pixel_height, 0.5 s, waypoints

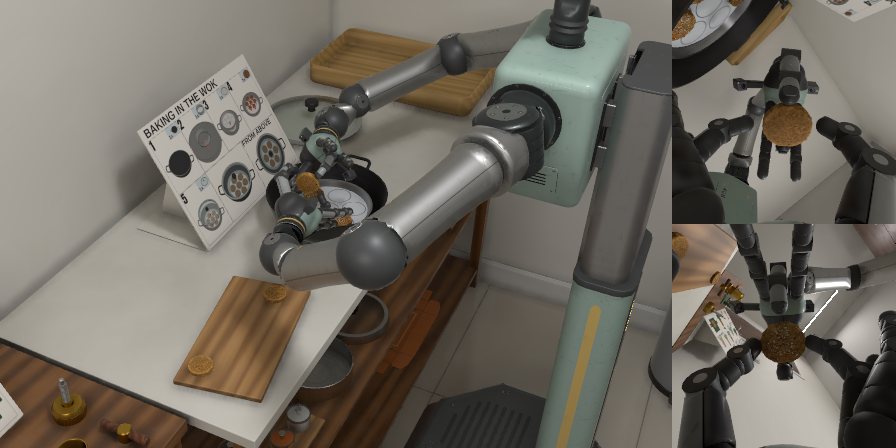R -42 943 1436, -18 1 -98, 69 -71 -13, 42, tips 0 -31 145, 23 91 138, 0 28 147, -23 91 138. L -44 945 1425, 19 0 98, -70 -70 14, 60, tips 0 41 140, 23 -98 133, 0 -36 136, -23 -97 134. Base. Camera 1150, 1 59 81, 100 -1 0

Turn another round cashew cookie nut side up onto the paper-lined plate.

R317169192562483502485t500504499i500501500m500494499r500501500 L297209183442493504497t500497495i500496496m500500500r500495496 B500500500
